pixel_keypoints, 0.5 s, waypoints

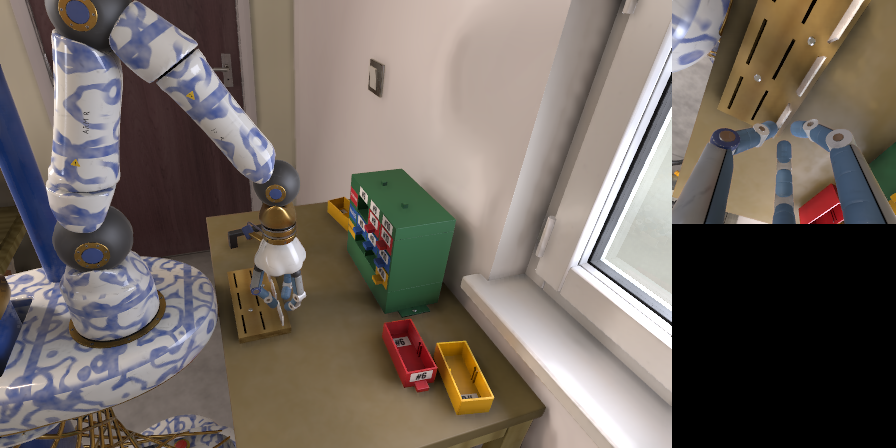R -103 145 809, -3 84 55, 95 -15 28, 18, tips 0 -17 147, 15 9 147, -14 8 147. Base. Camera 619, 4 -84 -53

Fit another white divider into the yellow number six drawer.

R444550514434626512457620514i500500500m500500500 B500500500
